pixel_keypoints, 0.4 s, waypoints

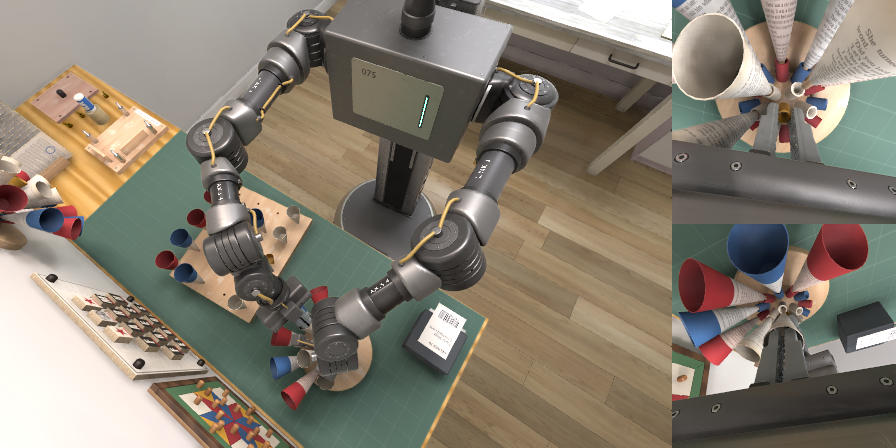R -70 233 736, 43 64 64, 70 -69 21, 5. L -3 316 784, -2 35 94, 47 -82 32, 14. Base. Camera 925, -7 -40 -91

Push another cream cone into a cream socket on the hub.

R444610508466654504475640507 L499688500500678499495694502 B500500500
